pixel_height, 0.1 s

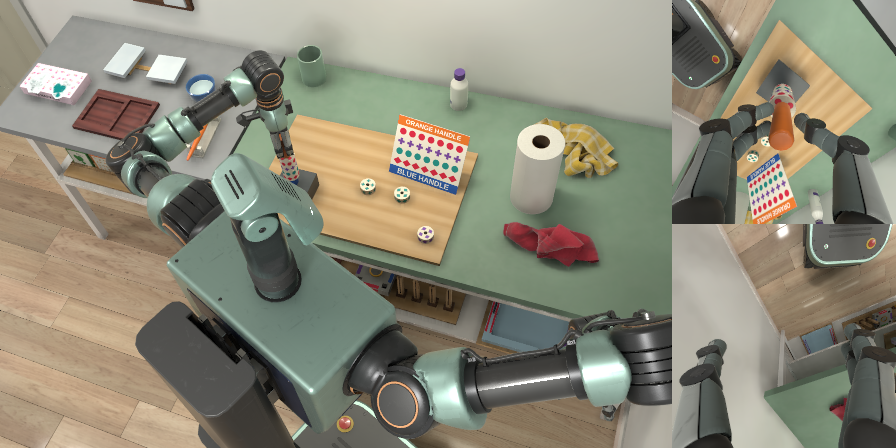R 287 1362 499, 0 100 0, -73 0 69, 126, tips 0 -75 146, 12 74 147, -12 74 147. L -281 1305 1099, 0 100 0, -23 0 97, 22, tips 0 20 145, 12 -19 147, -12 -19 147. Base. Camera 1516, -10 83 55, 99 12 0

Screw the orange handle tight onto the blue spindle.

R573388154 L281143211500442500501t500500500i500500500m500500500 B500500500
